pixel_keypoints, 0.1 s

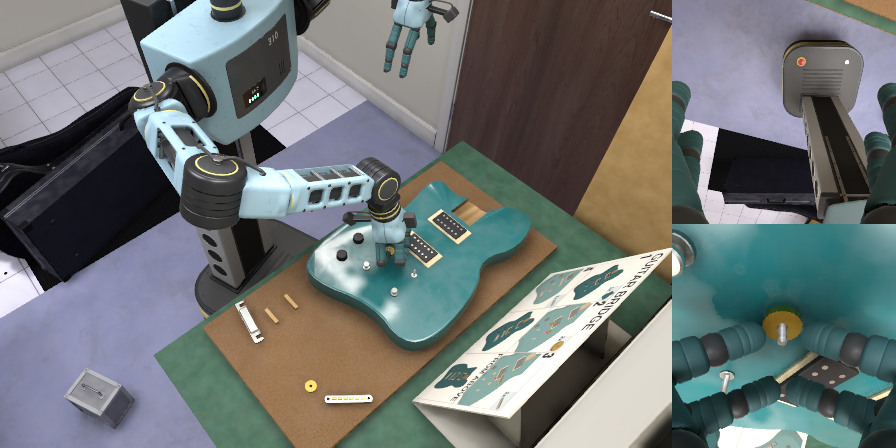R 131 60 1145, 27 62 73, 21 -78 59, 18, tips 19 -17 109, 19 17 109, -19 9 107, -19 -10 107. L 159 -368 1175, 2 61 79, -53 68 -50, 112, tips 19 66 131, 19 -66 131, -19 -66 131, -19 66 131. Base. Camera 1016, -3 -61 -80

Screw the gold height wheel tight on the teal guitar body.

R550491497564542509556526505t500501500i500499500m500506501r500495501 L578165500 B500500500
